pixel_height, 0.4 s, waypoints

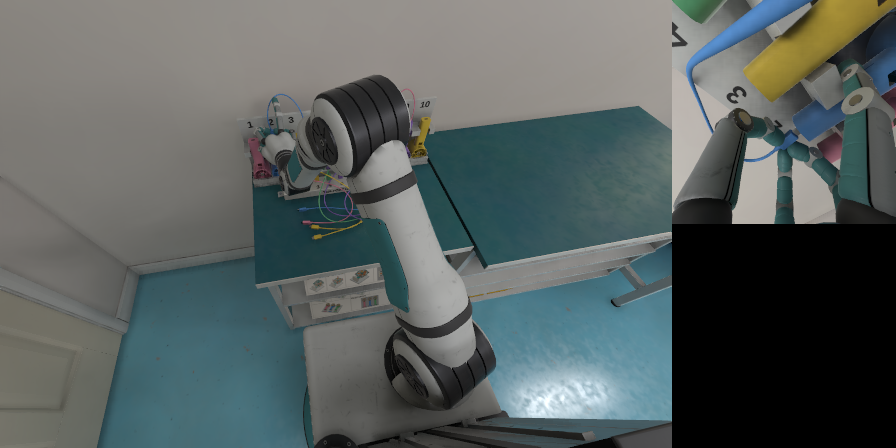R -203 560 733, -39 9 92, -92 -3 -39, 9, tips 0 -13 132, 92 -29 144, 6 11 132, -7 11 132, -89 -29 145. Base. Head -10 56. Camera 756, 0 83 56, 100 0 0

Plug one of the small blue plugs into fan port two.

R270132190500500500491t500512491i497500501m492492491r505488492 B500500500
